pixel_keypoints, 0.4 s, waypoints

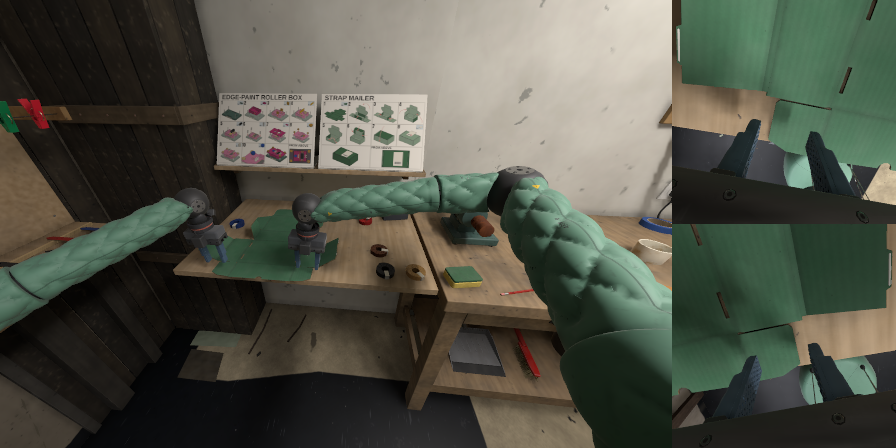R -94 133 738, -7 85 53, 99 11 -5, 50. L -409 117 764, 6 85 52, 99 0 -12, 48. Base. Head -8 31. Camera 540, 0 -85 -52

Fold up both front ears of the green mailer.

R468525521458566519478570519 L373516518 B500500500 E501500
